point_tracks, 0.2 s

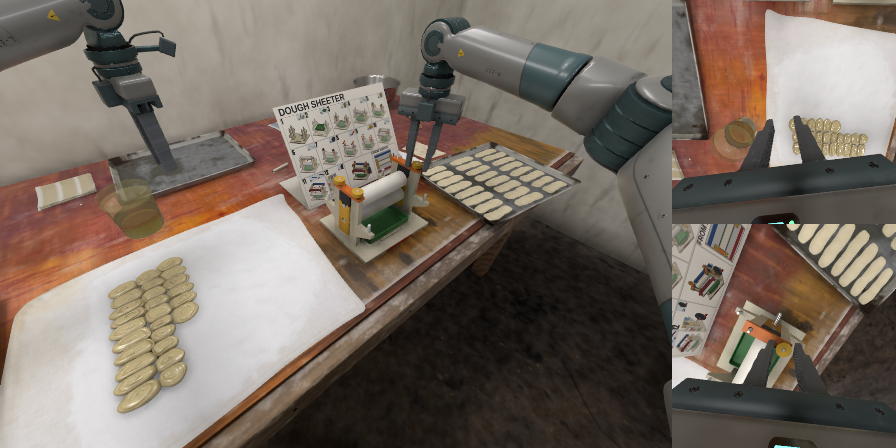R 207 -153 674, 0 74 67, 86 35 -38, 34. L -360 -133 559, 0 74 67, 73 46 -50, 35. Base. Head 0 42. Camera 517, 0 -74 -67
0: (427.5, 114.6, 0.593)
1: (406.2, 160.0, 0.684)
2: (427.0, 165.5, 0.663)
10: (134.5, 100.0, 0.478)
11: (169.2, 164.5, 0.545)
12: (158.6, 155.6, 0.572)
base: (0.000, 0.000, 0.000)
head: (-0.001, 0.732)

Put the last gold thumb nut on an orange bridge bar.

0: (427.5, 114.5, 0.593)
1: (412.6, 162.7, 0.673)
2: (420.4, 162.5, 0.674)
10: (134.5, 100.1, 0.478)
11: (169.2, 164.5, 0.545)
12: (158.6, 155.7, 0.573)
head: (-0.003, 0.732)
